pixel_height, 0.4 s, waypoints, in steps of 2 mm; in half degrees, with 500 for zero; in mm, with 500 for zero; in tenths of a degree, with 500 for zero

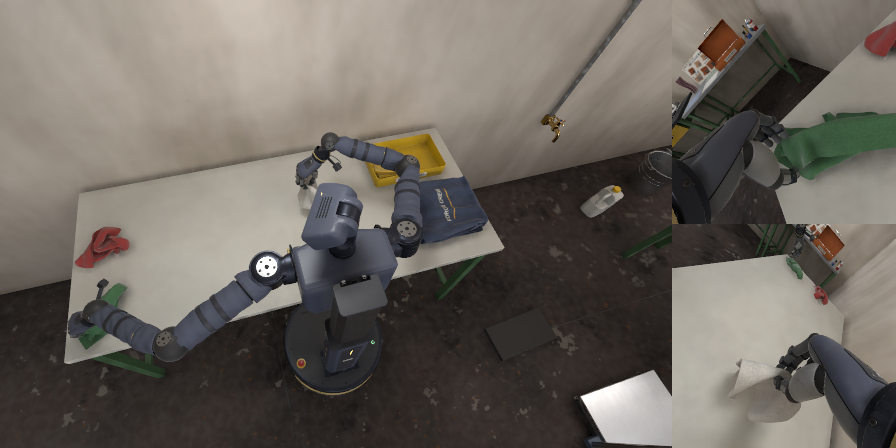R -62 1186 869, 0 100 -1, -90 0 -44, 5, tips 17 39 123, 21 58 125, 5 59 125, -13 54 121, -28 56 109. L -809 1301 313, -5 100 0, 100 5 8, 48, tips 15 -15 124, 21 -78 125, 4 -78 125, -13 -79 122, -28 -81 109. Base. Camera 2170, 4 87 50, 100 -5 0

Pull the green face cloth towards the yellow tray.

R307184492500500500496t500513495i499491497m500496498r500500500l500500500 L098326416500500501499t500500500i500500500m500500500r500500500l500500500 B500500500
